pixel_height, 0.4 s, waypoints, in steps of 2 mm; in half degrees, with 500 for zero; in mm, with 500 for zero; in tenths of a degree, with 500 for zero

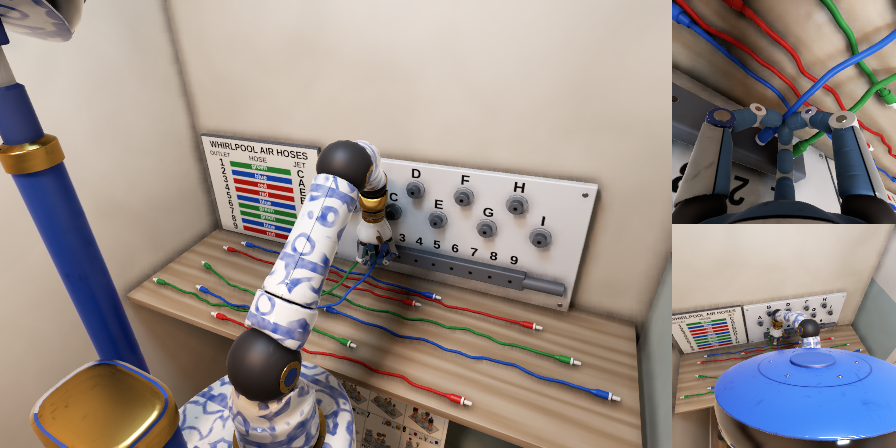R 54 707 994, 0 100 6, -94 -2 33, 2, tips 0 -11 133, 5 7 133, -5 5 132. Base. Camera 1655, -4 50 86, 100 7 0

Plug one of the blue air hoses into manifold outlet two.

R375261474500500500515t500520483i477483474m522486475
